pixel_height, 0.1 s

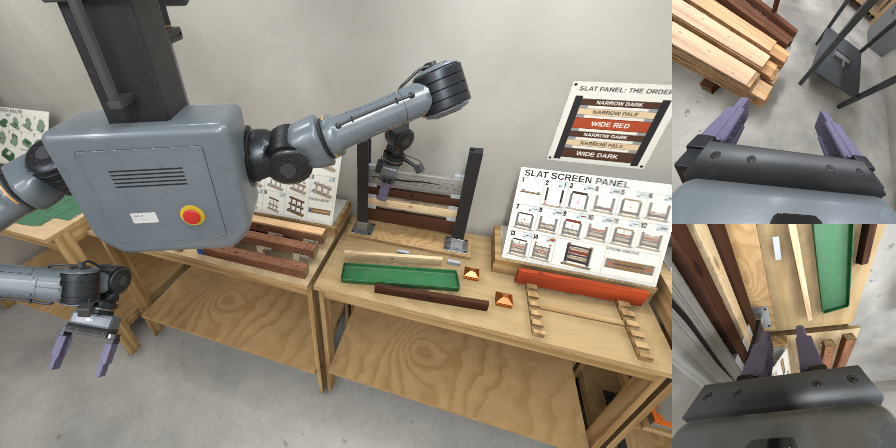R 138 593 990, -18 98 6, -27 1 -96, 34. L -624 709 447, -19 59 -79, -97 -22 7, 94. Base. Camera 840, -2 58 81, 100 4 0

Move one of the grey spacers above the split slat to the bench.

R380178292501504506500 L078366131 B500500500
